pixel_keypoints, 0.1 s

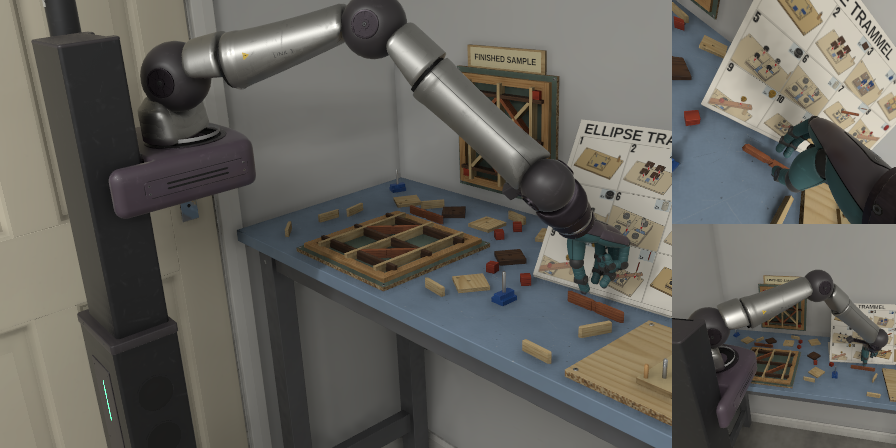R 419 94 1283, 12 92 38, 83 -31 46, 20, tips 15 30 125, 23 64 125, 6 64 126, -10 41 66, -21 39 60. Base. Camera 1508, -8 -93 -35

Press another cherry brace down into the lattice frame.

R754495503745602502763587503t500500500i500500500m500500500r500500499l500500500 B500500500
